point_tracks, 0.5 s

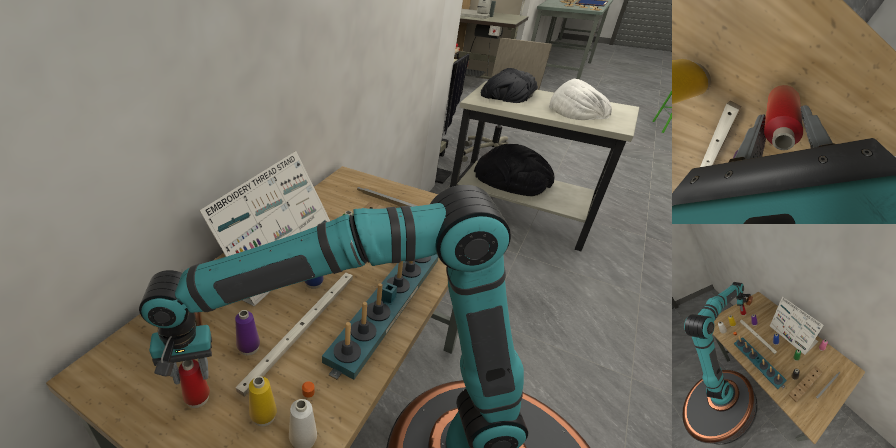R -309 321 943, 0 82 57, -98 12 -17, 47. Base. Camera 883, 1 -82 -57
0: (178.6, 335.8, 0.874)
1: (206.1, 370.9, 0.949)
2: (173.5, 376.5, 0.937)
base: (0.000, 0.000, 0.000)

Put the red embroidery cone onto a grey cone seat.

0: (208.3, 310.6, 0.862)
1: (231.3, 348.6, 0.936)
2: (203.6, 353.2, 0.926)
